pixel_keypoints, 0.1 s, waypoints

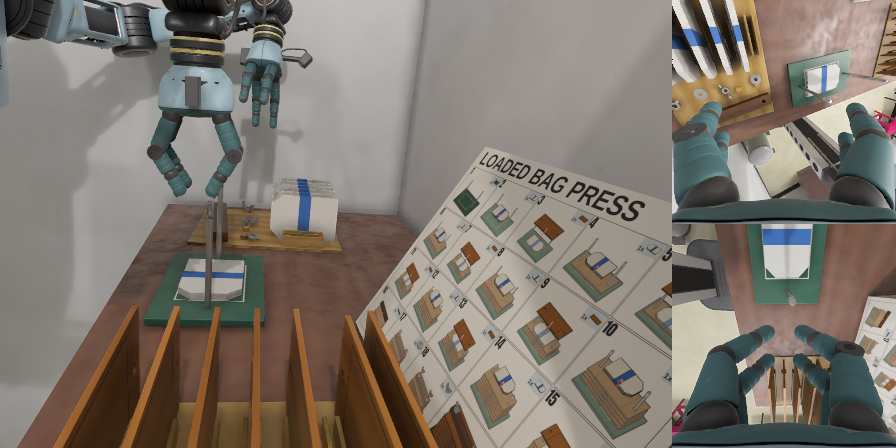R -167 -52 600, -8 96 28, 99 3 16, 20, tips 19 -17 131, 19 19 131, -19 18 131, -19 -19 131. L -149 -219 965, -10 99 -11, 1 -11 -99, 112, tips 19 72 128, 19 -72 128, -19 -72 128, -19 72 128. Base. Camera 333, 10 -96 -27

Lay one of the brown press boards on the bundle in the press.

R341283314321464323357467323t500501500i500498500m500498500r500502500 L430243502418312501428347501t500500500i500500499m500500499r500500500 B500500500
